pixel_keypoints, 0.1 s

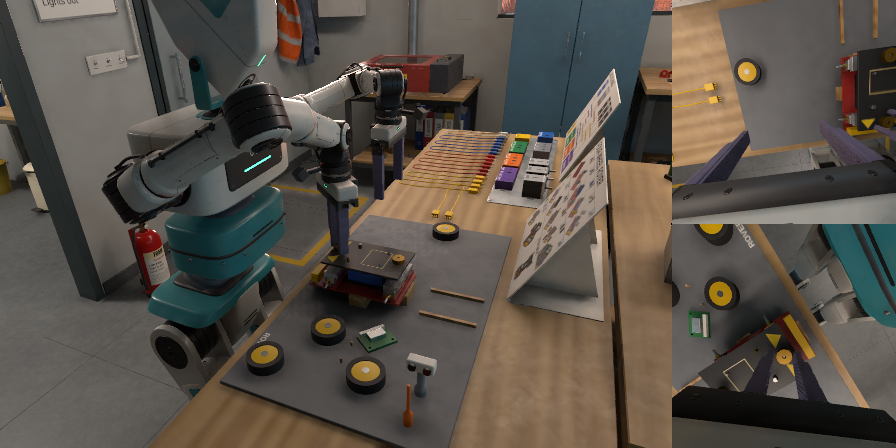R 8 48 1093, 5 89 46, -38 -41 83, 34. L 138 -103 1237, 5 89 46, -44 43 -79, 128. Base. Camera 658, -5 -89 -46

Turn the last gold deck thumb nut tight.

R500459500511534505494524495 L552373500 B500500500
